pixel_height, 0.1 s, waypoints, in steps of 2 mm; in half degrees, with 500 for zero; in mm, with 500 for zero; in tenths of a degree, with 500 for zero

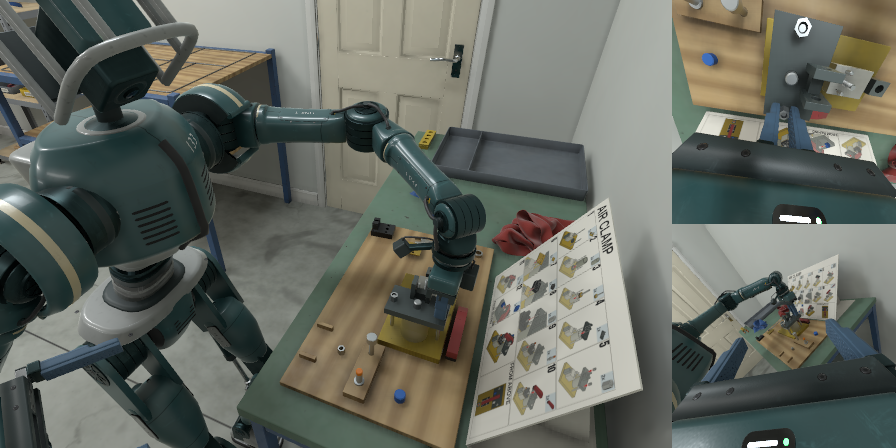R -235 393 231, 84 7 53, 49 30 -82, 110. L 179 575 506, 0 100 0, 45 0 89, 13. Base. Camera 1542, -2 60 80, 100 3 0

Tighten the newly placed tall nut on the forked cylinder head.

R121398574 L442307484500500500487 B499500500
